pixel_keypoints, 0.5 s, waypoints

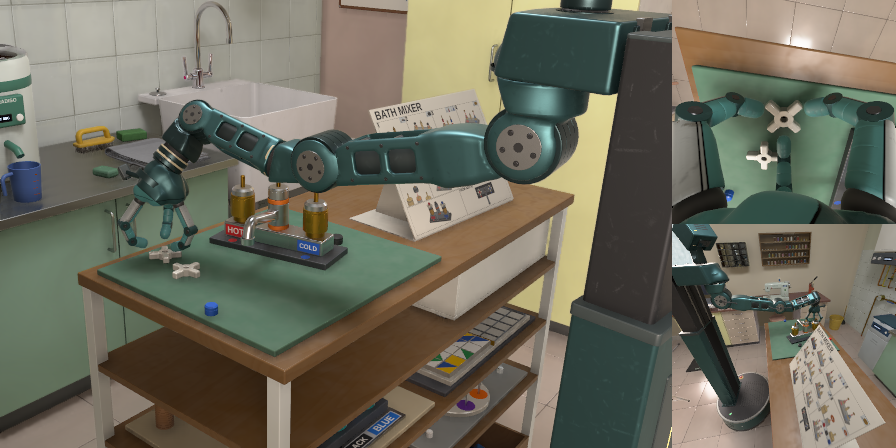R -325 38 1376, -10 92 38, 86 -11 50, 51, tips 0 -33 138, 29 17 139, -30 17 139. Base. Camera 568, 4 -94 -35

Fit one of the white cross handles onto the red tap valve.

R327457507307551505346543507t500499501i500500499m500500500 B500500500
